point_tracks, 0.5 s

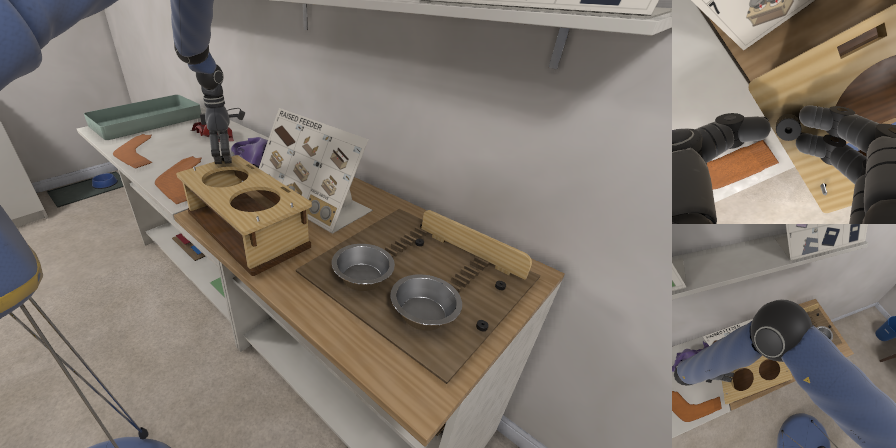R -367 -214 1267, 1 83 55, 18 54 -82, 26, tips 0 -25 158, 15 24 160, -15 23 160. Base. Camera 685, 0 -83 -56
0: (217.5, 122.6, 1.200)
1: (224.3, 155.4, 1.285)
2: (223.5, 161.0, 1.248)
3: (0.000, -0.025, 0.158)
4: (0.015, 0.024, 0.160)
5: (-0.015, 0.023, 0.160)
base: (0.000, 0.000, 0.000)

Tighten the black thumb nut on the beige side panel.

0: (216.2, 122.7, 1.197)
1: (216.7, 157.3, 1.271)
2: (228.6, 159.3, 1.257)
